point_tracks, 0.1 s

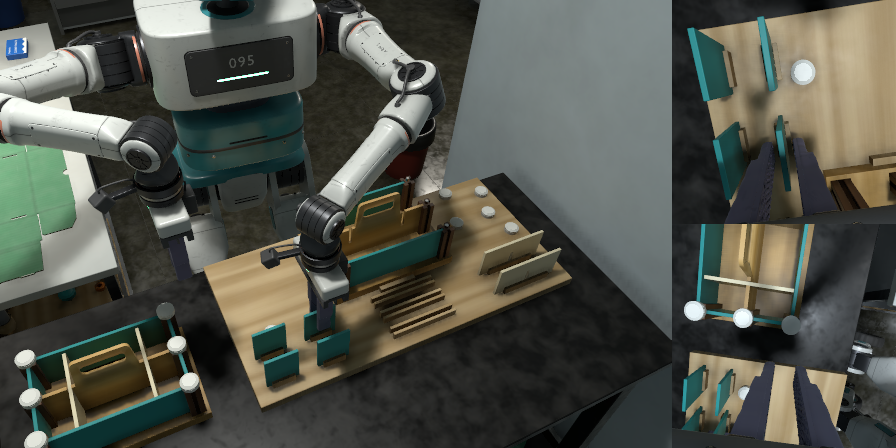R -261 70 991, -2 69 72, -43 -66 62, 22. L -30 172 1092, -2 69 72, -43 -66 62, 22. Base. Camera 986, 2 -69 -72
0: (166.8, 214.4, 0.904)
1: (183.5, 273.4, 0.978)
2: (176.7, 255.8, 1.004)
10: (319.1, 275.0, 1.005)
11: (314.2, 307.1, 1.105)
12: (323.6, 324.3, 1.079)
base: (0.000, 0.000, 0.000)

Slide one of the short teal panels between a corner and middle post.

0: (166.9, 214.4, 0.904)
1: (183.5, 273.4, 0.978)
2: (176.7, 255.8, 1.004)
10: (319.2, 275.0, 1.005)
11: (316.6, 311.9, 1.097)
12: (321.1, 320.1, 1.085)
